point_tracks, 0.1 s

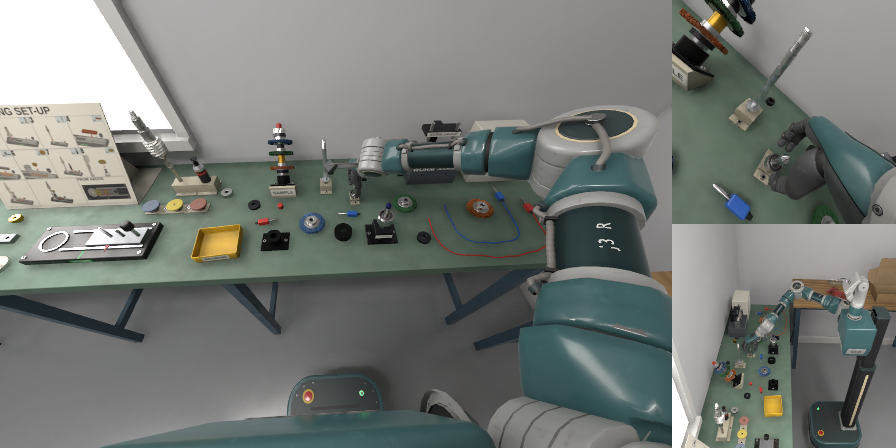R 61 -117 722, 1 58 82, -14 -81 57, 42, tips 15 18 124, 24 76 126, 6 75 125, -10 40 63, -22 39 58. Base. Camera 562, 0 -60 -80
0: (356.6, 156.0, 0.624)
1: (355.9, 193.6, 0.704)
2: (352.3, 179.9, 0.740)
3: (0.015, 0.018, 0.124)
4: (0.024, 0.076, 0.126)
5: (0.006, 0.075, 0.125)
6: (-0.010, 0.040, 0.063)
7: (-0.022, 0.039, 0.058)
base: (0.000, 0.000, 0.000)

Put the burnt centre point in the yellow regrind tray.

0: (359.0, 143.8, 0.589)
1: (357.8, 184.7, 0.670)
2: (354.3, 171.1, 0.704)
3: (0.015, 0.019, 0.124)
4: (0.024, 0.075, 0.126)
5: (0.006, 0.074, 0.125)
6: (-0.010, 0.040, 0.065)
7: (-0.021, 0.039, 0.059)
